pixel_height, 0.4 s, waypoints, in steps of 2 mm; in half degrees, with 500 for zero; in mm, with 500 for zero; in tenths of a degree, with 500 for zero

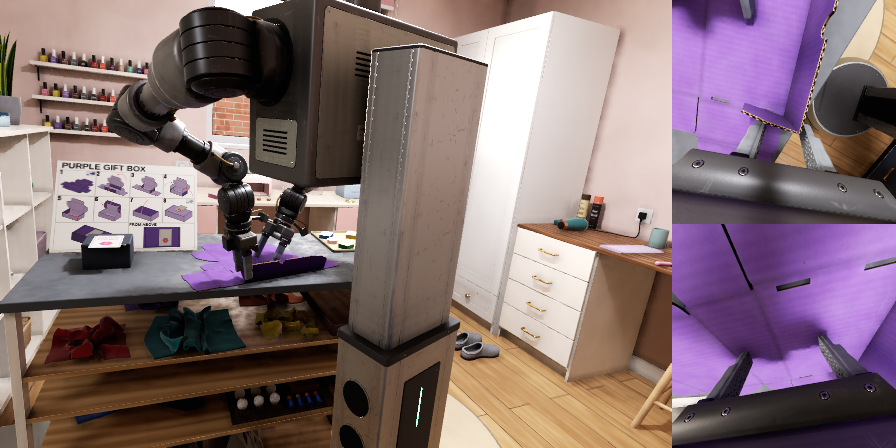R -192 420 1223, -35 89 -29, 63 0 -77, 93. L -219 397 1036, 10 98 16, 63 6 -78, 47. Base. Camera 1238, 2 23 97, 100 -9 0

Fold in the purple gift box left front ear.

R264261404502498499501 L254267421501499499467 B500500500
